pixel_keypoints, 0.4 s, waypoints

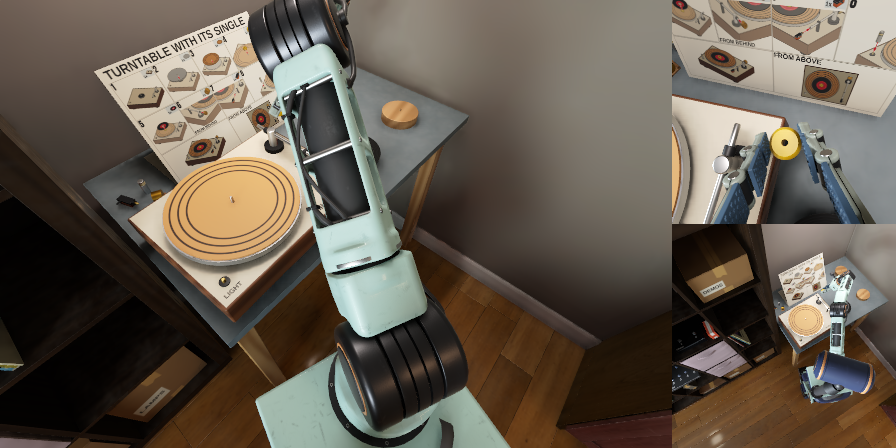R -150 -316 832, -49 43 76, 20 -79 58, 35. Base. Head -29 53. Camera 1441, 0 -60 -80

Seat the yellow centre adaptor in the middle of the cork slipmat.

R434289332414367337415347339 B500500500
